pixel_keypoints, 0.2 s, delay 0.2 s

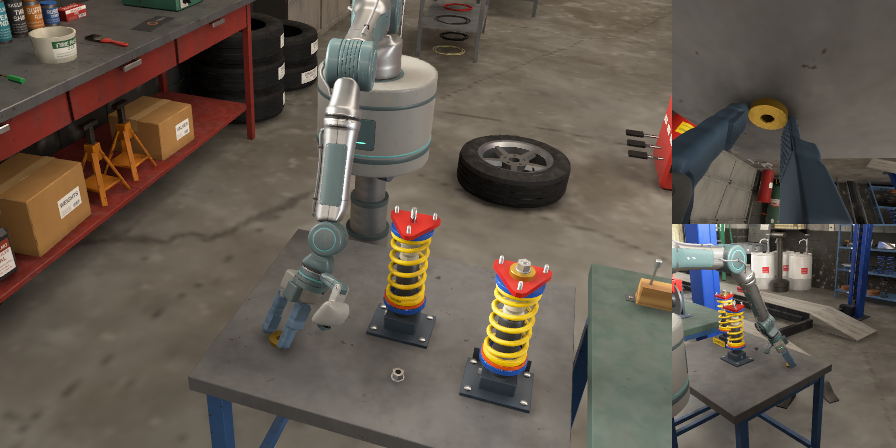R -115 256 1394, -40 91 13, 63 38 -68, 44. Base. Camera 972, 3 -85 -53

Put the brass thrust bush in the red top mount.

R469599500440662498454681503 B500500500
